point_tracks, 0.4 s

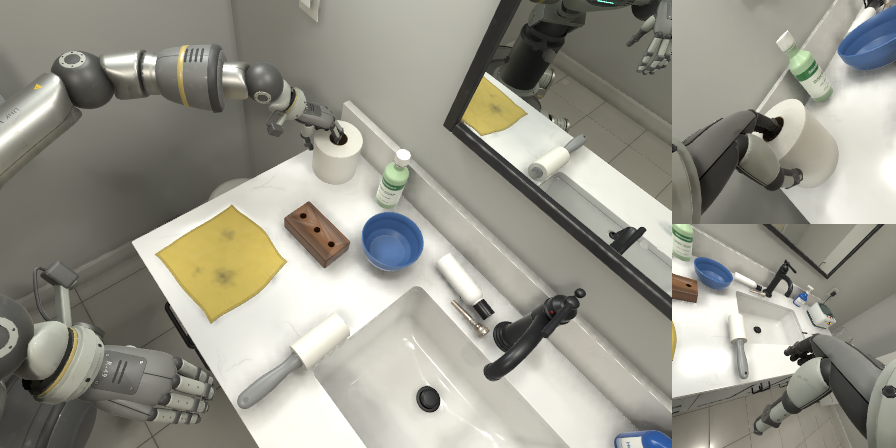R -200 184 464, -11 51 85, 99 15 4, 81, tips 13 -10 103, 18 89 104, 3 90 105, -11 90 102, -24 88 86. L -32 -178 889, 3 50 87, -99 15 -5, 37, tips 13 -15 104, 20 -63 105, 6 -65 105, -8 -36 48, -18 -35 43. Camera 743, 11 -51 -85
0: (130.5, 356.2, 0.361)
1: (121.2, 373.8, 0.462)
2: (207.4, 385.1, 0.465)
3: (0.013, -0.010, 0.103)
4: (0.018, 0.089, 0.104)
5: (0.003, 0.090, 0.105)
6: (-0.011, 0.090, 0.102)
7: (-0.024, 0.088, 0.086)
10: (317.2, 103.0, 0.785)
11: (308.3, 145.5, 0.888)
12: (333.3, 142.0, 0.890)
13: (0.013, -0.015, 0.104)
14: (0.020, -0.063, 0.105)
15: (0.006, -0.065, 0.105)
16: (-0.008, -0.036, 0.048)
17: (-0.018, -0.035, 0.043)

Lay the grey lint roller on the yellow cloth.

0: (130.5, 356.3, 0.361)
1: (121.2, 373.9, 0.462)
2: (207.4, 385.2, 0.465)
10: (318.9, 87.1, 0.737)
11: (305.8, 134.0, 0.839)
12: (339.0, 129.9, 0.842)
13: (0.013, -0.006, 0.104)
14: (0.020, -0.072, 0.105)
15: (0.005, -0.074, 0.105)
16: (-0.008, -0.033, 0.052)
17: (-0.017, -0.033, 0.048)
